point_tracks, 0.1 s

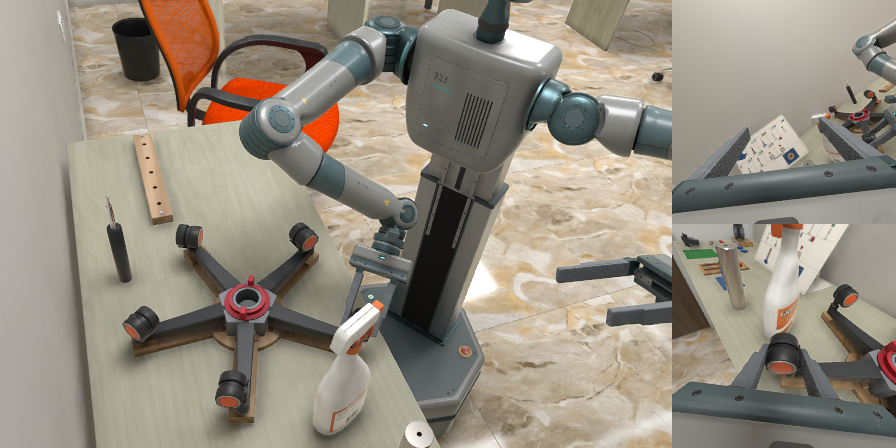R 51 218 1236, -33 93 -16, -93 -30 20, 56. L 373 103 858, -99 9 -12, -15 -33 93, 128. Base. Camera 1092, 9 -72 -68
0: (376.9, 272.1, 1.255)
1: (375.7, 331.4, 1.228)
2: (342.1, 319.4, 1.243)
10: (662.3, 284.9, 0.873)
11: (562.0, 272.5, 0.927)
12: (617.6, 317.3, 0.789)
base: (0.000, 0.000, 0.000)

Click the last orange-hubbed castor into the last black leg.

0: (376.3, 270.5, 1.252)
1: (373.1, 329.1, 1.229)
2: (343.8, 318.8, 1.241)
10: (662.3, 283.3, 0.874)
11: (562.1, 271.1, 0.928)
12: (617.8, 315.3, 0.790)
